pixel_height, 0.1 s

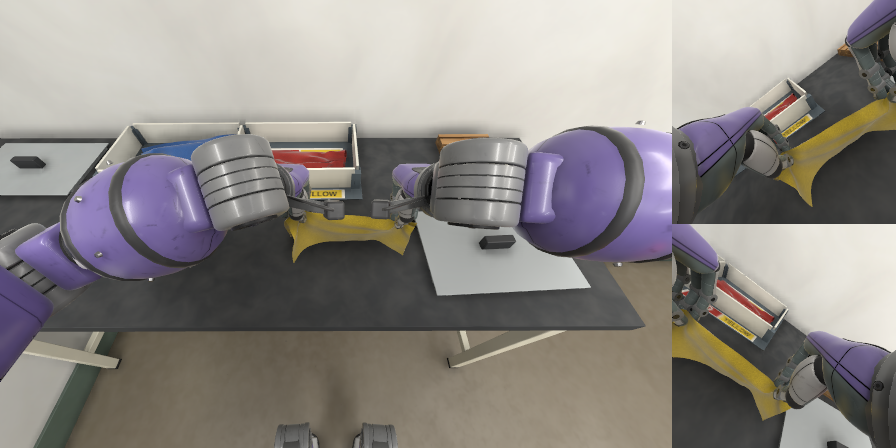R 108 355 273, 0 100 5, -2 -5 100, 0, tips 15 33 124, 21 47 124, 4 48 126, -13 47 122. L -63 356 273, 0 100 4, -4 4 -100, 0, tips 19 -45 122, 22 -58 124, 6 -50 125, -13 -51 122. Base. Head 0 54. Camera 470, 0 81 58, 100 0 0

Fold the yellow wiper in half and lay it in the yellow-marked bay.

R400205139500500500500t505539481i497479489m501488493r500500500 L298205138500500500500t501472484i498516493m498511494r500500500 B500500500
